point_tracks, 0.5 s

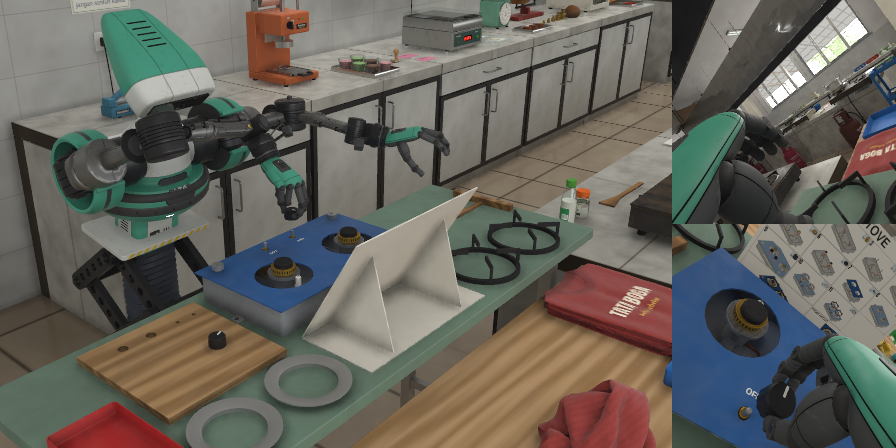R -112 -33 1897, 0 92 40, 77 25 -59, 29, tips 15 25 125, 24 69 125, 7 68 125, -10 43 56, -22 42 51. L 253 -164 2002, 69 72 12, -68 59 43, 73, tips 15 -3 125, 21 -91 126, 4 -91 125, -12 -91 122, -27 -91 108. Base. Camera 872, 0 -92 -40
0: (288.6, 163.9, 1.849)
1: (282.8, 207.3, 1.911)
2: (297.1, 212.1, 1.882)
3: (0.015, 0.025, 0.125)
4: (0.024, 0.069, 0.125)
5: (0.007, 0.068, 0.125)
6: (-0.010, 0.043, 0.056)
7: (-0.022, 0.042, 0.051)
10: (400.4, 127.0, 1.988)
11: (418.5, 171.4, 2.022)
12: (444.7, 149.3, 1.982)
13: (0.015, -0.003, 0.125)
14: (0.021, -0.091, 0.126)
15: (0.004, -0.091, 0.125)
16: (-0.012, -0.091, 0.122)
17: (-0.027, -0.091, 0.108)
base: (0.000, 0.000, 0.000)

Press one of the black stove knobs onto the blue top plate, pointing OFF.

0: (288.9, 175.3, 1.872)
1: (285.0, 218.6, 1.930)
2: (295.3, 221.9, 1.911)
3: (0.017, 0.050, 0.117)
4: (0.022, 0.057, 0.122)
5: (0.006, 0.056, 0.120)
7: (-0.021, 0.041, 0.051)
10: (400.6, 127.2, 1.988)
11: (418.6, 171.6, 2.022)
12: (444.9, 149.5, 1.981)
15: (0.004, -0.091, 0.126)
16: (-0.013, -0.091, 0.122)
17: (-0.027, -0.093, 0.107)
